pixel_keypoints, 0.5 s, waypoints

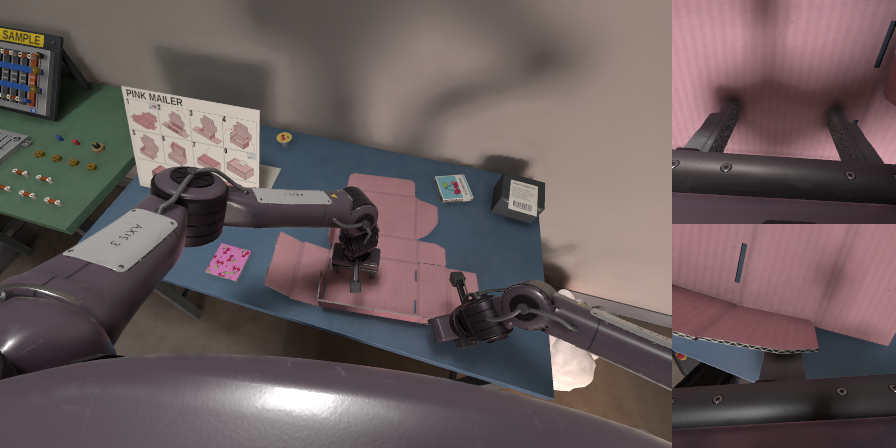R 252 250 712, -6 41 91, 98 -16 14, 0. L 49 128 805, 1 48 88, -99 -14 9, 84. Base. Head 7 57. Camera 1542, 0 -54 -84

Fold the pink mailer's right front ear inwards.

R607590561581613545591615543 L518547511498568510535576510 E501500
